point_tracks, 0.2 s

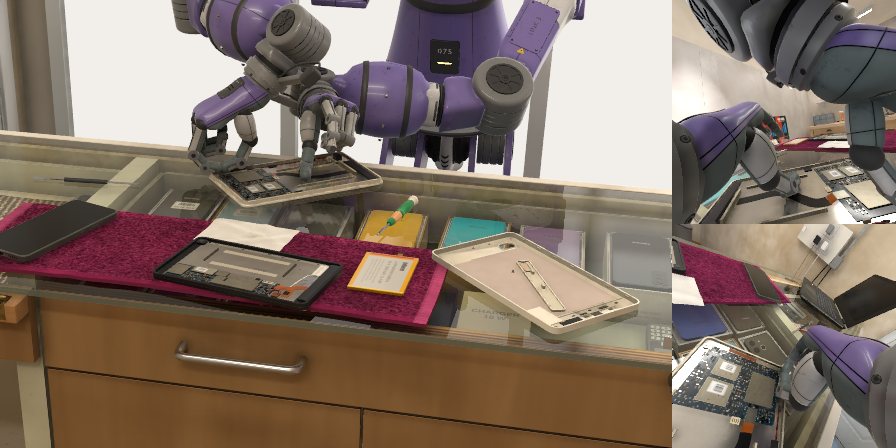R -163 -69 1519, -9 93 37, -95 3 -30, 0, tips 18 40 106, 19 53 108, 6 44 67, -10 41 60. L -25 -86 1470, -11 85 -52, -44 43 79, 43, tips 15 -9 121, 15 -89 124, 6 -43 74, -10 -40 66. Camera 538, 2 -92 -39
0: (222.5, 90.2, 1.475)
1: (225.5, 173.4, 1.522)
2: (211.4, 173.6, 1.516)
3: (0.018, 0.040, 0.106)
4: (0.019, 0.053, 0.108)
5: (0.006, 0.044, 0.067)
6: (-0.010, 0.041, 0.060)
10: (326.6, 90.1, 1.533)
11: (307.1, 170.2, 1.495)
12: (326.9, 148.1, 1.446)
13: (0.015, -0.009, 0.121)
14: (0.015, -0.089, 0.124)
15: (0.006, -0.043, 0.074)
16: (-0.010, -0.040, 0.066)

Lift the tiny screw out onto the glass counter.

0: (222.4, 87.6, 1.473)
1: (225.5, 170.9, 1.520)
2: (211.3, 171.1, 1.514)
3: (0.018, 0.042, 0.105)
4: (0.019, 0.050, 0.106)
6: (-0.010, 0.041, 0.059)
10: (326.5, 90.1, 1.533)
11: (306.6, 170.6, 1.496)
12: (327.3, 147.5, 1.444)
13: (0.015, -0.005, 0.123)
16: (-0.010, -0.040, 0.065)
